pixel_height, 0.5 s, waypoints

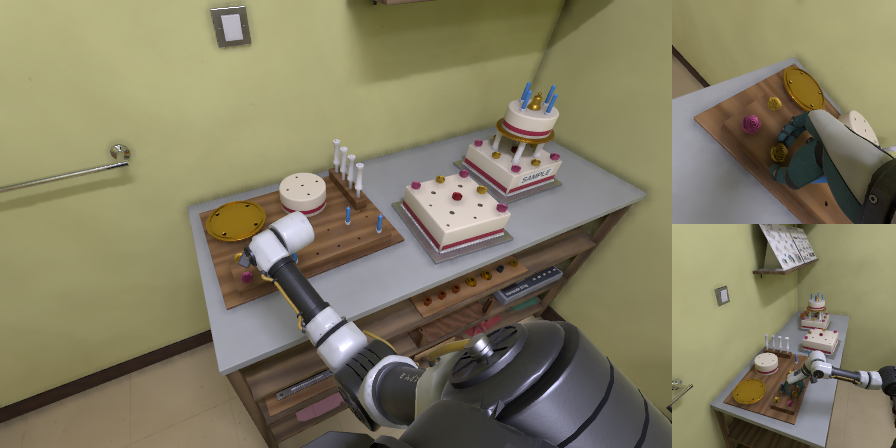R -166 664 529, 0 100 0, -64 0 77, 38, tips 15 20 124, 24 73 125, 6 74 125, -10 41 66, -21 39 59. Base. Head -41 44. Camera 717, 0 70 72, 100 0 0

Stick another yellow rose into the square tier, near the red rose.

R271265053500500500490t500504500i500493500m500493500r500500500l500499499 B500500500 E500500
